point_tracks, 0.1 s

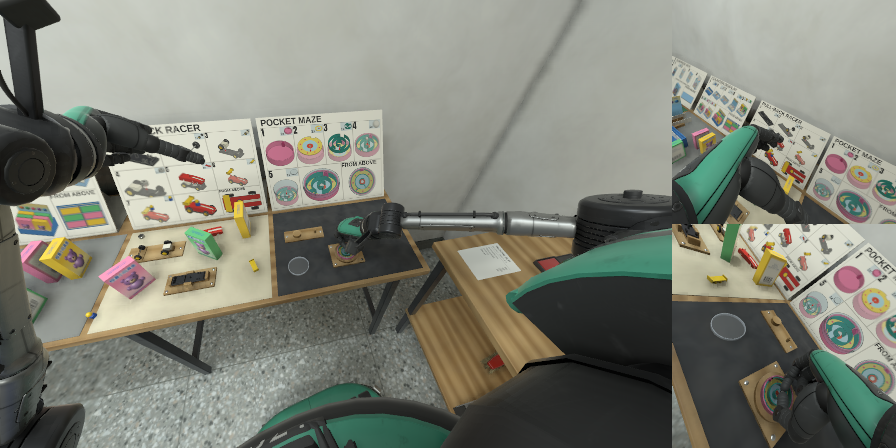R 33 74 689, -2 67 74, -68 -55 48, 0, tips 18 37 107, 19 53 108, 6 45 63, -10 43 56, -22 42 51. L -252 -118 347, 33 -9 94, 87 42 -27, 96, tips 15 12 123, 21 -106 124, 4 -106 125, -13 -107 122, -28 -104 102. Camera 1347, 3 -67 -74
0: (349.0, 220.4, 0.600)
1: (348.6, 249.8, 0.684)
2: (343.9, 245.8, 0.694)
3: (0.018, 0.037, 0.107)
4: (0.019, 0.053, 0.108)
5: (0.006, 0.045, 0.063)
6: (-0.010, 0.043, 0.056)
7: (-0.022, 0.042, 0.051)
10: (45.8, 117.1, 0.234)
11: (193.8, 157.2, 0.331)
12: (141.5, 131.7, 0.362)
13: (0.015, 0.012, 0.123)
14: (0.021, -0.106, 0.124)
15: (0.004, -0.106, 0.125)
16: (-0.013, -0.107, 0.122)
17: (-0.028, -0.104, 0.102)

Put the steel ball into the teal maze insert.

0: (348.5, 220.6, 0.602)
1: (348.2, 250.0, 0.687)
2: (343.5, 245.9, 0.696)
3: (0.020, 0.049, 0.099)
4: (0.022, 0.041, 0.101)
6: (-0.010, 0.043, 0.055)
